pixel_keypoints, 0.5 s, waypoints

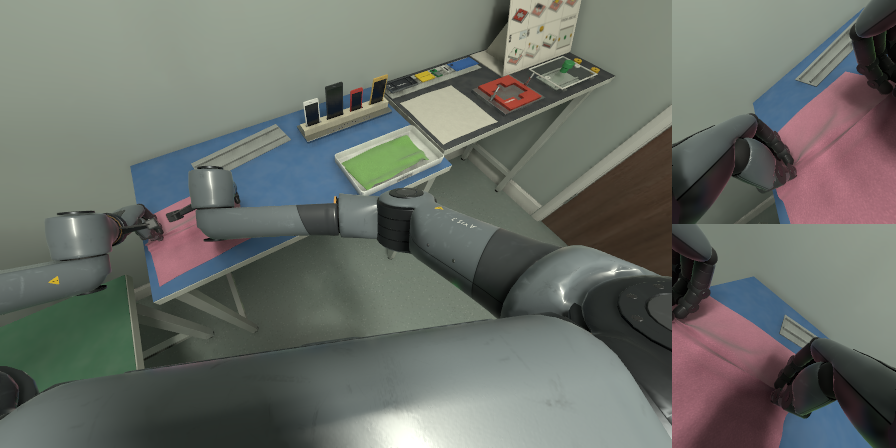R -291 -44 671, -1 50 87, -45 -77 44, 0, tips 21 38 124, 24 54 123, 6 49 119, -13 57 121. L -451 27 629, 0 50 86, 45 77 -45, 0, tips 21 -39 123, 24 -54 123, 6 -49 119, -13 -56 121. Base. Camera 591, 0 -50 -86

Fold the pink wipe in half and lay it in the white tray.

R364412436386465446384457447t501505498i499495498m500499500r500500500 L271457434311509442310496448t501495499i499506498m500500500r500500500 B501500500
